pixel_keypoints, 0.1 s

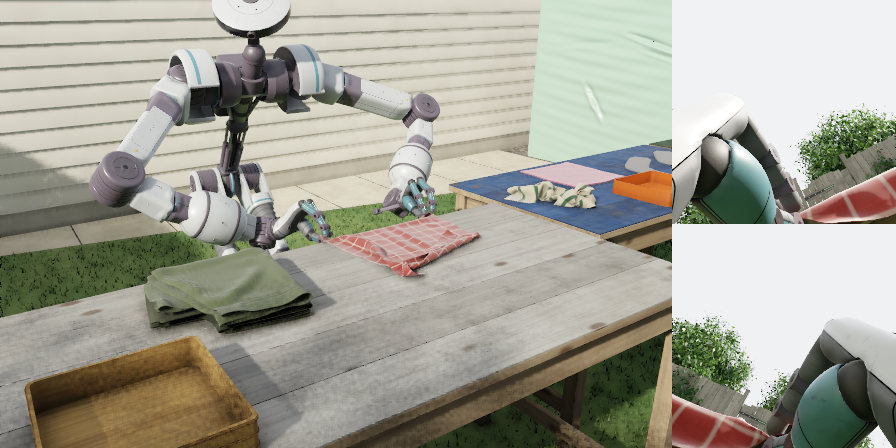R -21 16 1628, 73 43 -53, 16 -86 -48, 11, tips 25 14 155, 29 41 146, 7 51 149. L 275 -51 1796, 34 52 -78, -7 84 53, 12, tips 23 -14 156, 29 -42 145, 7 -51 149. Base. Camera 1383, -2 -94 -33

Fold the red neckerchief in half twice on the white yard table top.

R460461490490494489491486492t500552487i500500500m500500500 L573427490589461490590453493t502442485i500500501m500500500 B500500500
